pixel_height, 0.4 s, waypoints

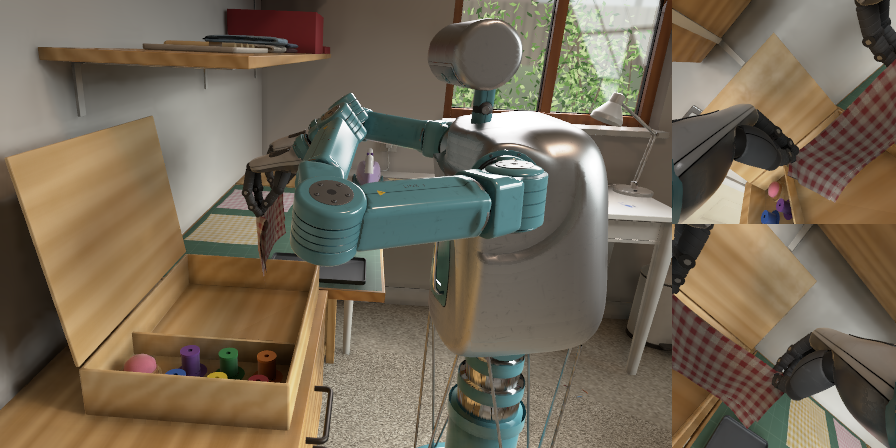R -120 288 1106, -26 97 2, -96 -26 7, 0, tips 16 42 122, 23 53 124, 5 52 123. L -135 288 915, -26 97 2, 96 26 -7, 0, tips 15 -43 124, 25 -46 124, 6 -44 124. Base. Camera 532, 1 32 95, 100 -4 0

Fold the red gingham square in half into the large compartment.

R277183244500500500500t501509497i499495498m500497499 L258207245500500499501t502484494i497507497m500505497 B500578499
